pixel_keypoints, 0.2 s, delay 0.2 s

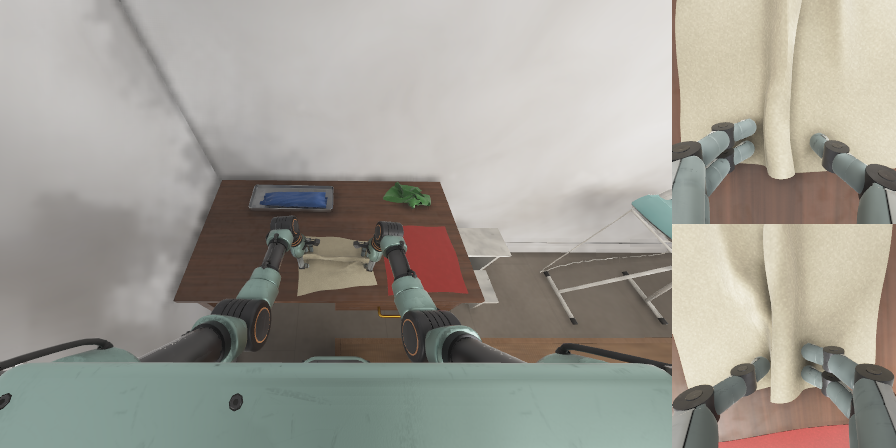R 120 144 892, -19 50 85, 6 -85 52, 29, tips 0 -22 144, 12 24 147, -12 24 146. L -114 134 895, 20 53 83, -4 85 -53, 51, tips 0 33 145, 12 -34 146, -12 -36 146. Base. Head 0 55. Camera 1630, 2 -57 -82

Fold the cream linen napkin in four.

R539535503529565498529542507t500487502i500505500m500506500 L461528502470565495472532507t500514501i500492501m500494501 B500500500 E500500
